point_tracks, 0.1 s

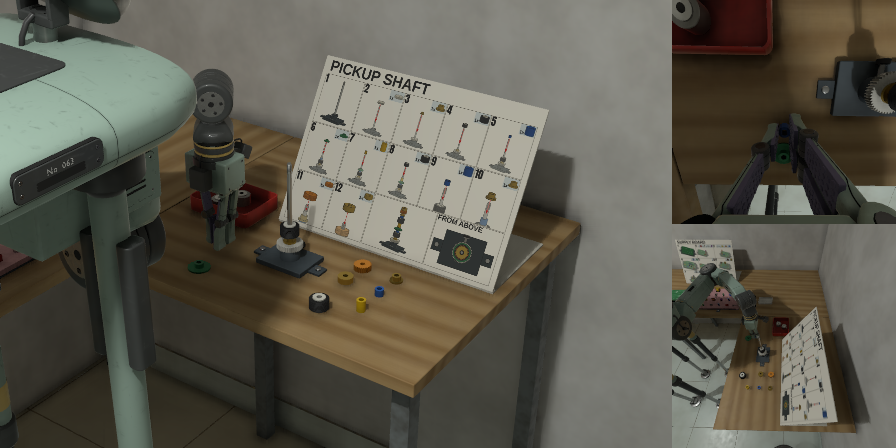R -195 16 1855, -1 88 48, 83 27 -48, 13. Base. Camera 953, 1 -88 -48
0: (214.1, 167.7, 1.797)
1: (209.5, 230.2, 1.863)
2: (224.9, 235.7, 1.847)
base: (0.000, 0.000, 0.000)

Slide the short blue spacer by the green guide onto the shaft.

0: (215.1, 141.6, 1.775)
1: (213.2, 206.8, 1.837)
2: (222.8, 210.1, 1.828)
